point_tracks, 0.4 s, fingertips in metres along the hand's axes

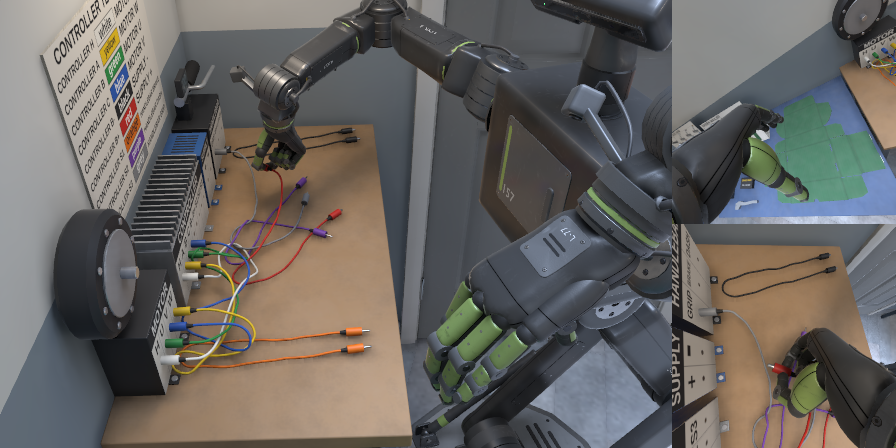R -146 -105 1250, -43 81 40, 50 -15 85, 1, tips 18 36 106, 19 57 108, 6 45 63, -10 42 56, -22 41 51. L 138 104 509, 2 78 63, 96 -18 19, 96, tips 15 12 123, 21 -106 124, 4 -106 125, -13 -107 122, -28 -104 102. Base. Camera 1634, -2 -78 -63
0: (286.5, 119.3, 1.203)
1: (259.7, 171.6, 1.241)
2: (265.8, 170.9, 1.259)
3 thumb: (0.018, 0.036, 0.106)
4 index: (0.019, 0.057, 0.108)
5 middle: (0.006, 0.045, 0.063)
6 ring: (-0.010, 0.042, 0.056)
7 little: (-0.022, 0.041, 0.051)
10: (526.8, 237.5, 0.433)
11: (564.7, 333.2, 0.520)
12: (436.3, 364.6, 0.498)
13 thumb: (0.015, 0.012, 0.123)
14 index: (0.021, -0.106, 0.124)
15 middle: (0.004, -0.106, 0.125)
16 ring: (-0.013, -0.107, 0.122)
17 little: (-0.028, -0.104, 0.102)
base: (0.000, 0.000, 0.000)

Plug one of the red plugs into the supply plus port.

0: (258.8, 123.3, 1.247)
1: (240.1, 179.8, 1.255)
2: (242.8, 179.3, 1.275)
3 thumb: (0.020, 0.055, 0.093)
4 index: (0.023, 0.038, 0.095)
5 middle: (0.006, 0.045, 0.062)
6 ring: (-0.011, 0.042, 0.057)
7 little: (-0.021, 0.041, 0.051)
10: (527.1, 236.9, 0.433)
11: (564.7, 332.7, 0.520)
12: (436.4, 364.0, 0.498)
